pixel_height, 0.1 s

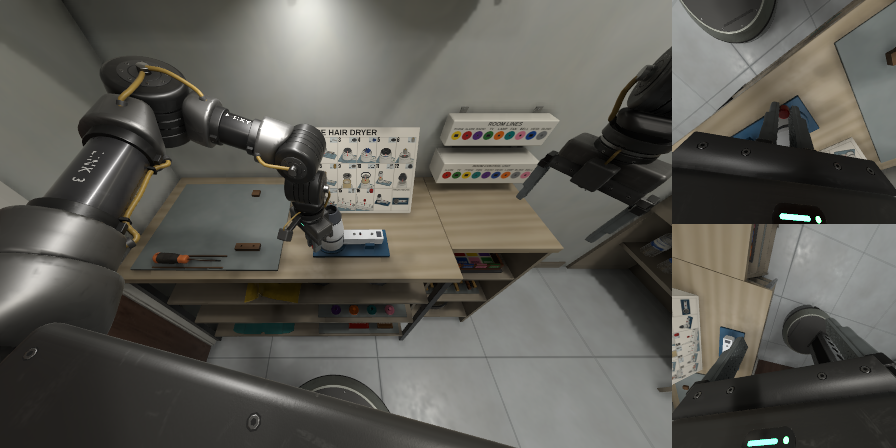R 396 295 281, 0 100 0, 52 0 -86, 110. L -61 513 365, 0 100 0, -67 0 74, 15. Base. Camera 636, 0 76 65, 100 0 0

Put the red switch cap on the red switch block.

R556211341 L327242128500518500495 B500500500
